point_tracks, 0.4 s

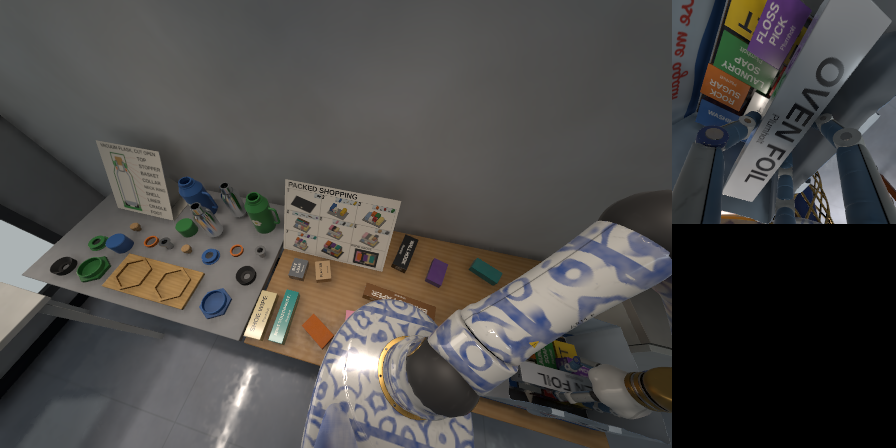R 578 401 546, -1 57 82, -24 79 -56, 58, tips 0 -38 151, 31 20 153, -30 20 153. Base. Camera 848, 0 -57 -83
0: (624.8, 389.3, 0.448)
1: (566.7, 369.0, 0.568)
2: (577.7, 407.6, 0.525)
3: (0.000, -0.038, 0.151)
4: (0.031, 0.020, 0.153)
5: (-0.030, 0.020, 0.153)
base: (0.000, 0.000, 0.000)

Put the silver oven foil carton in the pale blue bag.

0: (623.2, 388.4, 0.451)
1: (567.0, 372.2, 0.566)
2: (575.8, 403.3, 0.531)
3: (0.000, -0.027, 0.149)
4: (0.027, 0.012, 0.152)
5: (-0.026, 0.013, 0.152)
